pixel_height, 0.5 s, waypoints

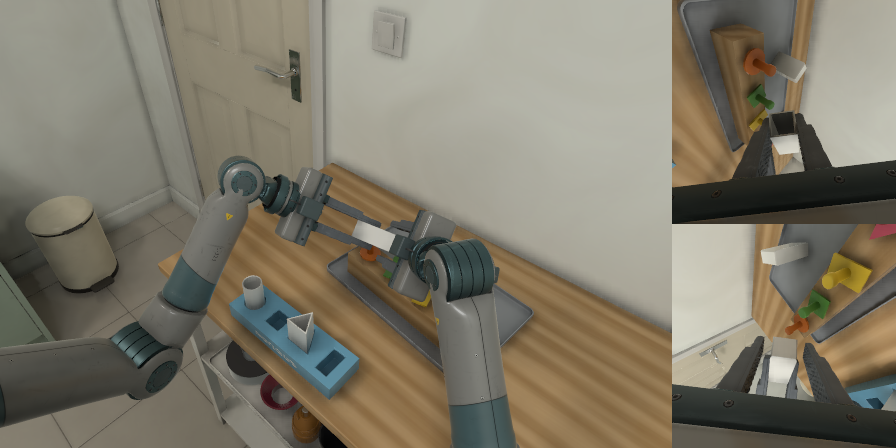R 107 541 582, -20 57 80, -38 71 -60, 57. L 67 541 609, 85 53 8, 38 -70 60, 32. Camera 719, 1 65 76, 100 -1 0

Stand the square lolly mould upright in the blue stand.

R417246172501478461495 L348238177529516517490
